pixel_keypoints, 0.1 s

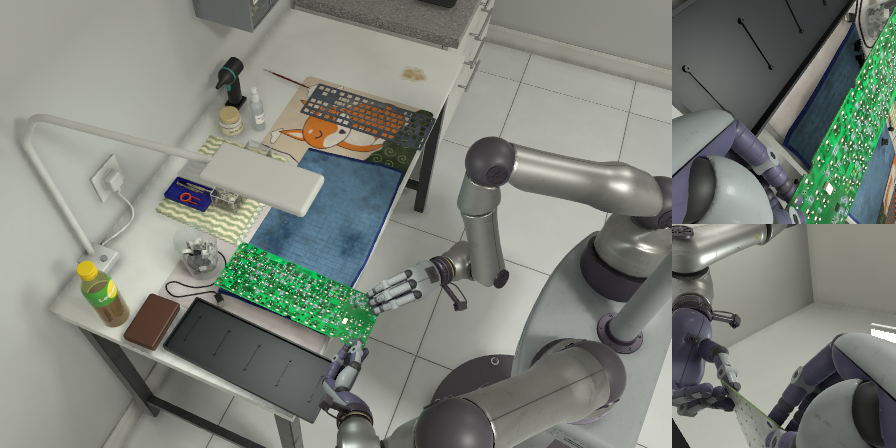R 86 171 1251, -90 42 8, -14 -14 -98, 0, tips 17 46 136, 24 64 137, 5 57 137, -12 57 134. L 38 243 1201, 36 -78 52, 55 -27 -79, 0, tips 18 -44 136, 23 -62 139, 5 -54 134, -12 -55 134. Camera 1193, 0 -58 -81

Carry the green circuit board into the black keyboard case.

R585617480532652484531653479t498517493i499488495m500493497r500500500 L485802479511714479505715480t497484493i498520492m500500500r500500500
